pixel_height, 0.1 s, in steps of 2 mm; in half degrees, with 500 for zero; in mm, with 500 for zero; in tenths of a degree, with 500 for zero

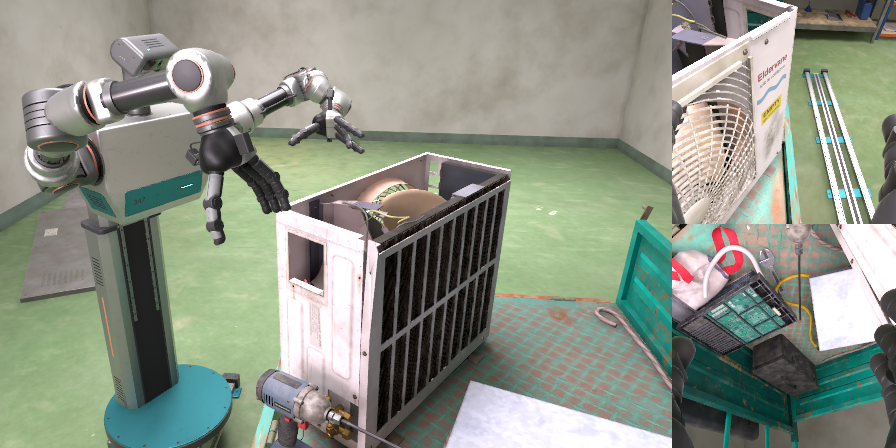R -139 331 806, 30 94 -14, 55 -5 83, 119, tips 0 -69 146, 23 67 147, 0 67 147, -23 67 147. L -34 351 1367, -17 26 -95, -98 0 17, 126, tips 0 76 145, 23 -102 130, 0 -74 147, -23 -102 130. Base. Camera 1583, 0 39 92, 100 -1 0

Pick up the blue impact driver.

R258244600500500500484t500509499i500491499m500491499r500491499 L321142616t500500500i500500499r500500499 B500500500
